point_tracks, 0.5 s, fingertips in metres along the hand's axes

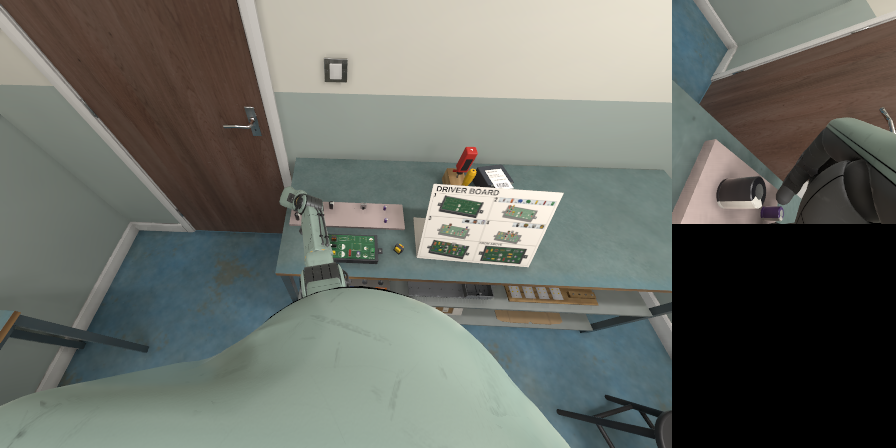R -159 -88 1125, 20 -1 98, -91 -37 18, 10, tips 19 35 148, 21 77 150, 8 53 90, -13 49 80. Base. Camera 936, 0 -54 -84
0: (287.3, 200.4, 1.008)
1: (300.9, 203.7, 1.123)
2: (294.6, 201.2, 1.128)
3 thumb: (0.019, 0.035, 0.148)
4 index: (0.021, 0.077, 0.150)
5 middle: (0.008, 0.053, 0.090)
6 ring: (-0.013, 0.049, 0.080)
base: (0.000, 0.000, 0.000)

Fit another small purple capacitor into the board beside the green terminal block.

0: (287.3, 200.4, 1.008)
1: (300.0, 203.3, 1.124)
2: (295.5, 201.5, 1.127)
3 thumb: (0.020, 0.040, 0.148)
4 index: (0.022, 0.069, 0.150)
base: (0.000, 0.000, 0.001)
